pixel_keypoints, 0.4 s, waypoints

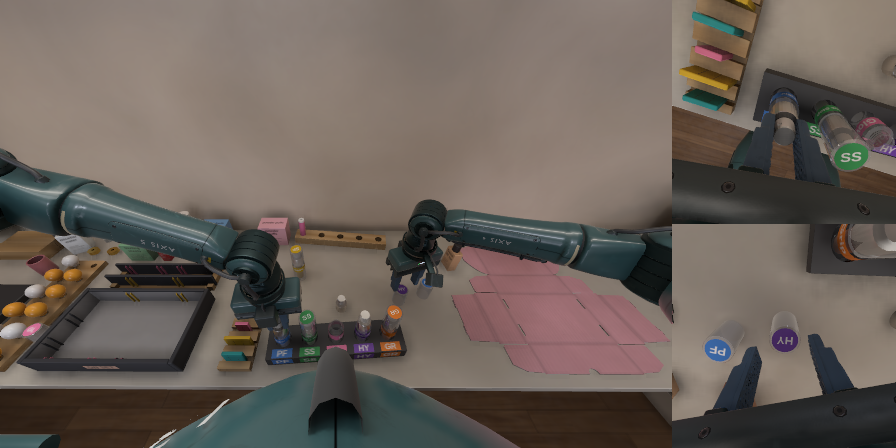R 174 147 565, 0 75 67, -95 21 -24, 48. L -119 201 458, -1 74 67, 99 -7 10, 19. Base. Head 0 41. Camera 1409, 0 -75 -66

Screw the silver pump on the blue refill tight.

R579538504579580503556591503 L431603525447656501437643539 B500500500
